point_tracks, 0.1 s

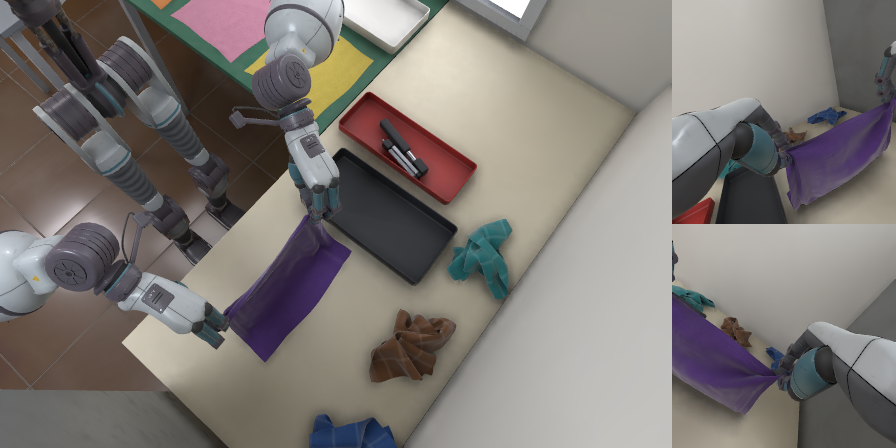R -221 186 844, 29 51 81, 79 34 -50, 0, tips 21 54 151, 31 69 154, 5 66 153. L -40 -23 915, 2 72 69, -62 -54 58, 0, tips 21 -51 152, 30 -67 154, 6 -62 154. Base. Camera 1047, 0 -34 -94
0: (175.7, 300.5, 0.746)
1: (209.6, 322.6, 0.849)
2: (216.9, 327.6, 0.839)
3: (0.021, 0.054, 0.151)
4: (0.031, 0.069, 0.154)
5: (0.005, 0.066, 0.153)
10: (311.4, 161.7, 0.832)
11: (311.6, 208.5, 0.921)
12: (317.6, 213.8, 0.910)
13: (0.021, -0.051, 0.152)
14: (0.030, -0.067, 0.154)
15: (0.006, -0.062, 0.154)
base: (0.000, 0.000, 0.000)

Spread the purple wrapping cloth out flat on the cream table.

0: (171.8, 297.6, 0.763)
1: (205.1, 317.7, 0.867)
2: (212.5, 322.4, 0.858)
3: (0.023, 0.063, 0.147)
4: (0.029, 0.060, 0.151)
5: (0.006, 0.065, 0.152)
10: (305.2, 161.5, 0.849)
11: (305.4, 206.2, 0.940)
12: (311.2, 211.6, 0.929)
13: (0.023, -0.065, 0.147)
14: (0.029, -0.056, 0.150)
15: (0.007, -0.058, 0.152)
